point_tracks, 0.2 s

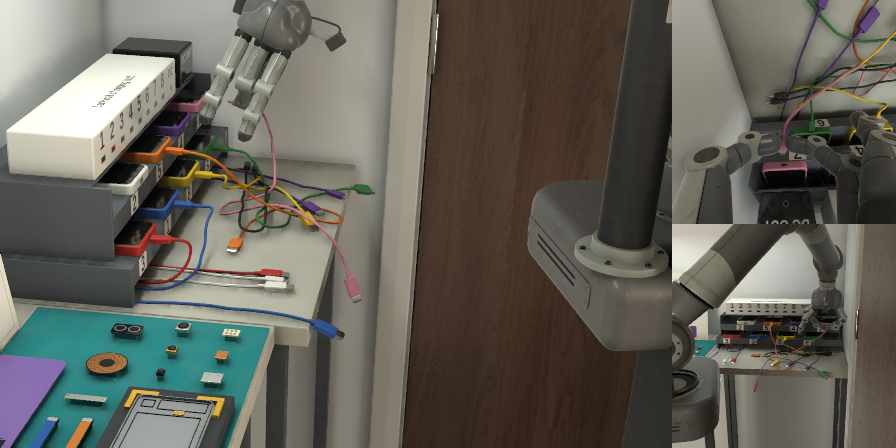R -129 -178 1565, -34 85 41, -24 34 -91, 4, tips 0 -16 159, 30 95 176, 0 12 160, -30 94 176. Base. Camera 1415, 4 -92 -39
0: (273.2, 27.6, 1.516)
1: (250.2, 100.6, 1.576)
2: (245.1, 104.5, 1.554)
3: (0.000, -0.016, 0.159)
4: (0.030, 0.095, 0.176)
5: (0.000, 0.012, 0.160)
6: (-0.030, 0.094, 0.176)
base: (0.000, 0.000, 0.000)

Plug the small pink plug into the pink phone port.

0: (262.7, 27.9, 1.522)
1: (240.4, 101.6, 1.579)
2: (237.7, 105.3, 1.561)
3: (0.000, -0.001, 0.149)
5: (0.000, -0.011, 0.145)
